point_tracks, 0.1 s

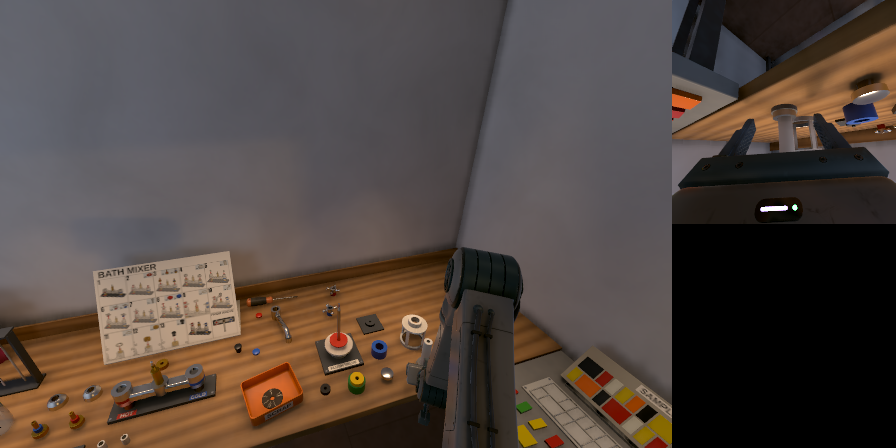R 267 438 890, 19 28 94, -97 -12 23, 84. Base. Camera 839, 0 -89 -45
0: (428.8, 378.3, 0.778)
1: (442.6, 374.1, 0.879)
2: (406.7, 366.0, 0.902)
base: (0.000, 0.000, 0.000)

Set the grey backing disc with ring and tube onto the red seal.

0: (427.2, 372.9, 0.807)
1: (439.7, 369.3, 0.909)
2: (407.2, 362.0, 0.931)
